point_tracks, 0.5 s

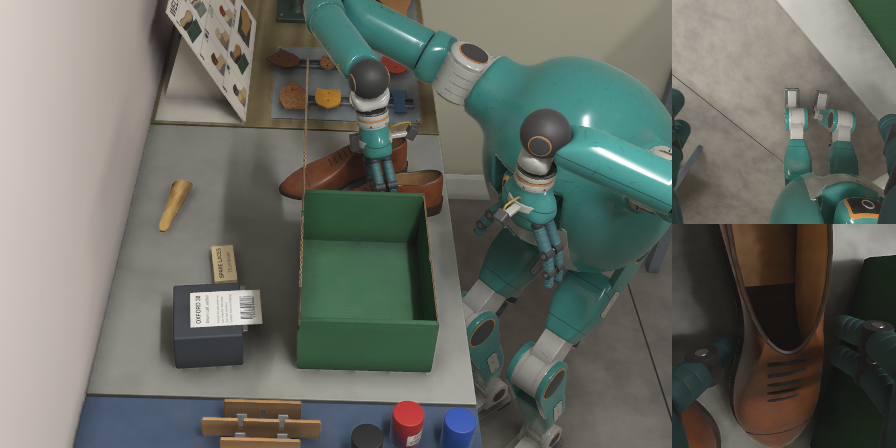R 83 -57 1844, 10 87 49, 25 46 -86, 64, tips 0 -41 145, 12 40 147, -12 40 147. L 287 45 1538, -5 74 67, -68 -51 52, 126, tips 0 75 145, 12 -74 147, -12 -74 147. Base. Camera 1231, 5 -74 -67
0: (373.1, 136.1, 1.786)
1: (372.1, 184.0, 1.880)
2: (384.7, 202.9, 1.809)
3: (0.000, -0.041, 0.145)
4: (0.012, 0.040, 0.147)
5: (-0.012, 0.040, 0.147)
10: (529.4, 193.9, 1.458)
11: (480.6, 227.9, 1.576)
12: (552.1, 276.5, 1.500)
13: (0.000, 0.075, 0.145)
14: (0.012, -0.074, 0.147)
15: (-0.012, -0.074, 0.147)
base: (0.000, 0.000, 0.000)

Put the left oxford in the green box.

0: (373.0, 137.5, 1.788)
1: (373.2, 187.3, 1.875)
2: (383.2, 202.3, 1.818)
3: (0.000, -0.032, 0.145)
4: (0.012, 0.031, 0.147)
5: (-0.012, 0.031, 0.147)
10: (529.3, 194.0, 1.458)
11: (480.5, 228.0, 1.576)
12: (552.1, 276.6, 1.500)
